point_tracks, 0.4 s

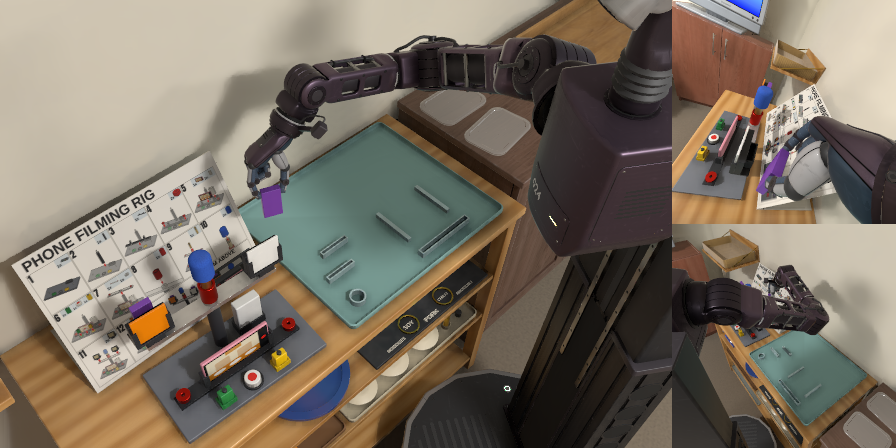R -121 -61 1219, 9 81 57, -94 26 -21, 19, tips 13 17 104, 13 61 105, 6 37 53, -8 36 47, -18 35 43. Base. Camera 1184, -1 -65 -76
0: (258.2, 130.8, 1.150)
1: (279.1, 186.9, 1.223)
2: (258.4, 192.3, 1.215)
3: (0.013, 0.017, 0.104)
4: (0.013, 0.061, 0.105)
5: (0.006, 0.037, 0.053)
6: (-0.008, 0.036, 0.047)
7: (-0.018, 0.035, 0.043)
base: (0.000, 0.000, 0.000)

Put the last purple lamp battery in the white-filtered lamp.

0: (232.0, 149.8, 1.101)
1: (255.1, 205.2, 1.177)
2: (243.5, 211.2, 1.169)
3: (0.015, 0.036, 0.099)
4: (0.015, 0.042, 0.100)
6: (-0.008, 0.035, 0.048)
